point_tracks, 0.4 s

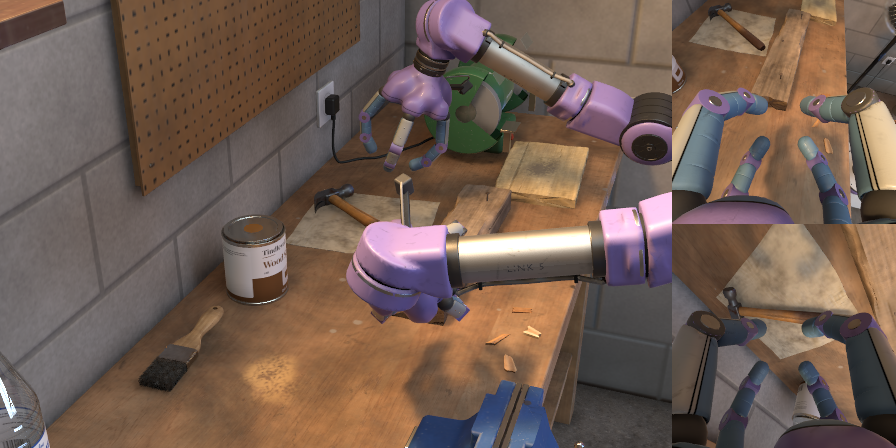R 110 -133 1677, -30 78 55, -23 50 -84, 64, tips 0 -42 179, 42 0 179, 0 42 179, -42 0 179. L 123 71 1263, 23 9 97, 66 -74 -9, 60, tips 0 40 178, 40 0 179, 0 -40 179, -40 0 179. Camera 802, -2 -89 -45
0: (415.4, 97.2, 1.611)
1: (397.0, 142.6, 1.712)
2: (389.4, 162.0, 1.642)
3: (0.000, -0.042, 0.179)
4: (0.042, 0.000, 0.179)
5: (0.000, 0.042, 0.179)
6: (-0.042, 0.000, 0.179)
10: (409.5, 269.9, 1.146)
11: (441.3, 252.2, 1.259)
12: (403.3, 294.1, 1.266)
13: (0.000, 0.040, 0.178)
14: (0.040, 0.000, 0.179)
15: (0.000, -0.040, 0.179)
16: (-0.040, 0.000, 0.179)

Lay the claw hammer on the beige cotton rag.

0: (450.5, 72.0, 1.581)
1: (423.8, 116.7, 1.682)
2: (417.1, 135.6, 1.612)
3: (0.000, -0.042, 0.178)
10: (409.5, 269.8, 1.146)
11: (441.1, 252.3, 1.259)
12: (403.1, 294.1, 1.266)
16: (-0.040, -0.001, 0.179)
